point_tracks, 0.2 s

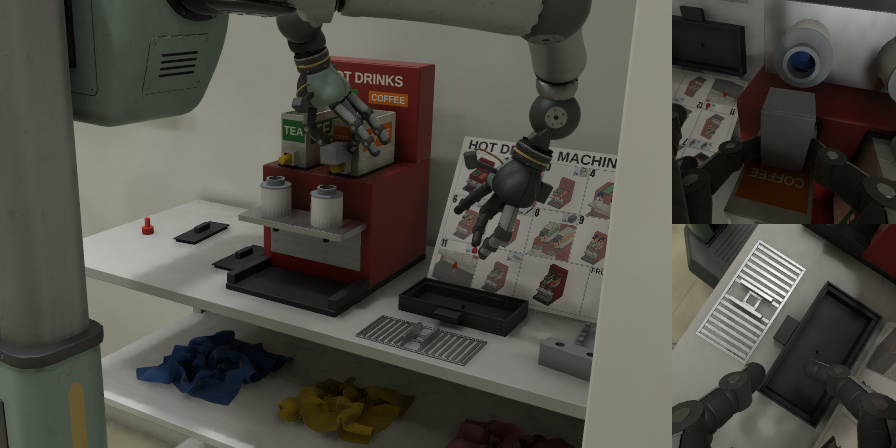R 237 31 1321, -42 85 31, -8 -37 92, 28, tips 0 -24 144, 23 102 129, 0 22 146, -23 103 129. L 6 -139 1439, 28 85 45, -85 0 53, 25, tips 0 22 144, 23 -81 144, 0 -21 146, -23 -78 145. Base. Camera 576, 2 -95 -30
0: (517.5, 177.8, 1.284)
1: (484.8, 248.0, 1.299)
2: (477.4, 236.2, 1.344)
3: (0.000, -0.024, 0.144)
4: (0.023, 0.102, 0.129)
5: (0.000, 0.022, 0.146)
6: (-0.023, 0.103, 0.129)
10: (318.7, 81.6, 1.385)
11: (327.7, 145.1, 1.451)
12: (349.4, 143.8, 1.427)
13: (0.000, 0.022, 0.144)
14: (0.023, -0.081, 0.144)
15: (0.000, -0.021, 0.146)
16: (-0.023, -0.078, 0.145)
base: (0.000, 0.000, 0.000)

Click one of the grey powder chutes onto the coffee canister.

0: (518.3, 178.3, 1.284)
1: (485.5, 248.5, 1.298)
2: (478.0, 236.6, 1.343)
6: (-0.023, 0.102, 0.129)
10: (324.4, 83.2, 1.381)
11: (332.6, 146.2, 1.446)
12: (347.2, 146.5, 1.431)
13: (0.000, -0.013, 0.125)
15: (0.000, 0.030, 0.111)
